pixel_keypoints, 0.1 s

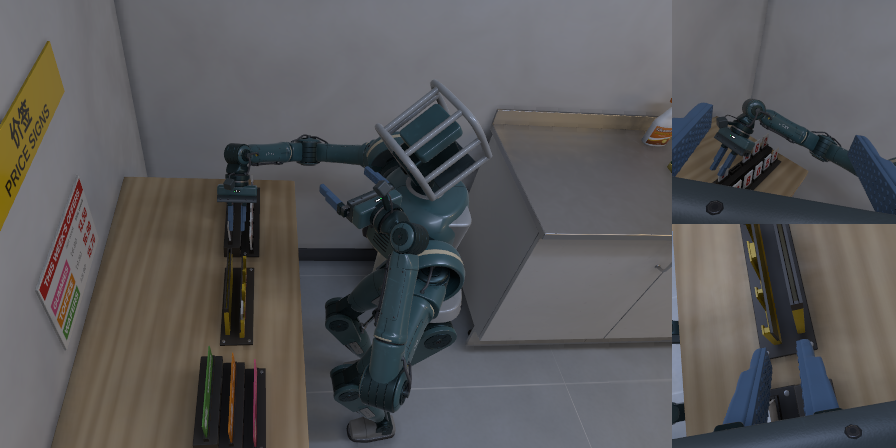R -288 7 1543, -5 98 18, -99 -2 -15, 22. L 24 -93 1161, -57 -58 58, 82 -36 45, 110. Base. Camera 1314, 11 -68 -72

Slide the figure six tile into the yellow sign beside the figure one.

R400422524407482523392482523 L544482500 B500500500
